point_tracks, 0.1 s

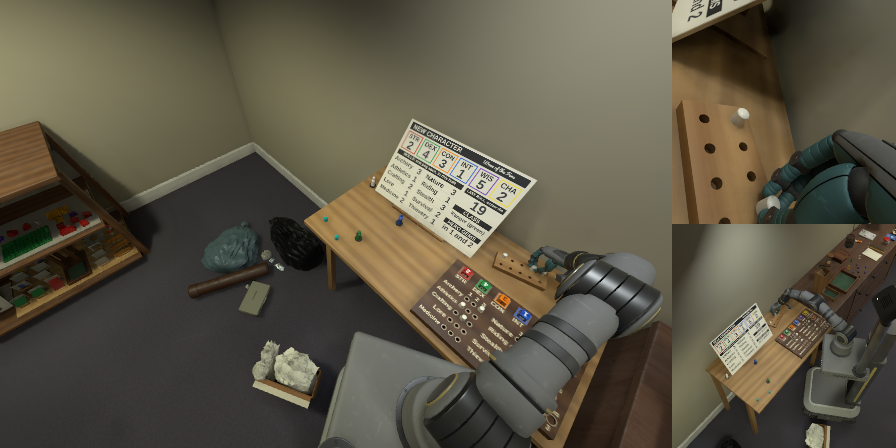R 614 132 777, 0 61 79, -3 -79 61, 6, tips 13 30 105, 21 49 106, 6 48 106. Base. Camera 1483, 0 -61 -80
0: (562.7, 244.9, 0.682)
1: (537.0, 269.8, 0.769)
2: (532.6, 262.2, 0.785)
3: (0.013, 0.030, 0.105)
4: (0.021, 0.049, 0.106)
5: (0.006, 0.048, 0.106)
base: (0.000, 0.000, 0.000)

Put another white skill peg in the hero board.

0: (570.6, 238.7, 0.656)
1: (542.4, 264.3, 0.745)
2: (538.8, 258.3, 0.757)
3: (0.014, 0.035, 0.102)
4: (0.020, 0.045, 0.105)
5: (0.006, 0.044, 0.105)
